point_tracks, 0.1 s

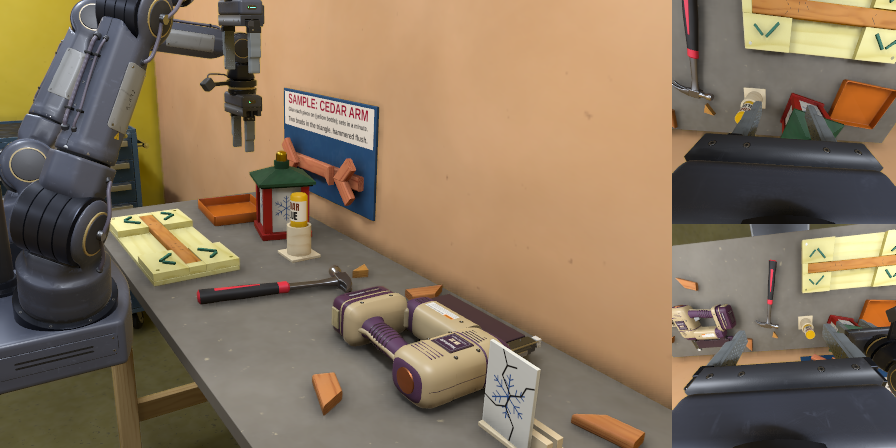R -186 -313 1223, -1 95 31, -52 -27 81, 110. L -223 -192 1494, -2 95 31, -52 -27 81, 62. Base. Camera 1411, 1 -95 -31
0: (238.5, -0.7, 1.186)
1: (254.2, 66.2, 1.170)
2: (228.0, 62.2, 1.275)
10: (241.0, 92.4, 1.457)
11: (235.5, 140.3, 1.527)
12: (249.3, 146.1, 1.461)
base: (0.000, 0.000, 0.000)

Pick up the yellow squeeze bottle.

0: (238.7, -0.6, 1.186)
1: (254.4, 66.3, 1.170)
2: (228.1, 62.2, 1.275)
10: (262.2, 102.4, 1.451)
11: (256.1, 150.0, 1.522)
12: (270.8, 156.2, 1.455)
